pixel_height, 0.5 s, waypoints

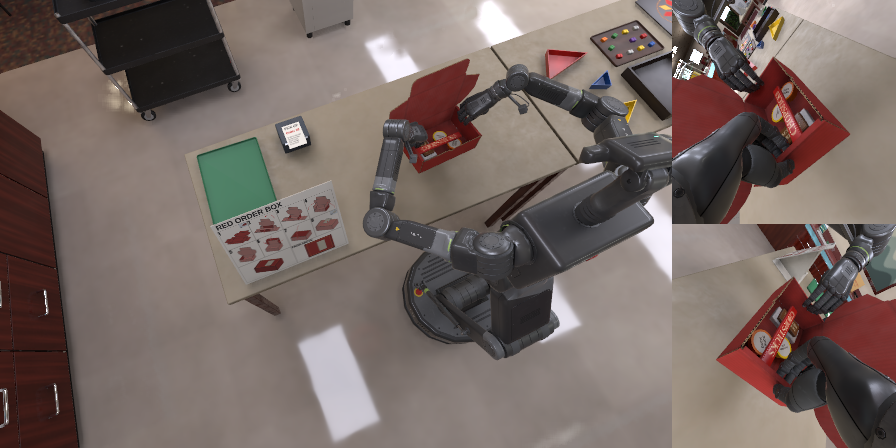R 471 1140 845, -9 98 18, -90 0 -44, 5, tips 15 37 124, 21 57 126, 4 57 125, -13 58 121, -28 53 109. L 246 1139 733, -9 98 18, -91 0 -42, 5, tips 15 -38 124, 21 -58 125, 3 -57 125, -13 -58 121, -27 -57 109. Base. Camera 1309, -3 94 35, 100 3 0

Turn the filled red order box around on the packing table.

R467120170500500500495t501510497i499491497m500496498r500499500l500500500 L410145171501499500495t502486495i500506498m501511495r500501500l500500500 B570447584
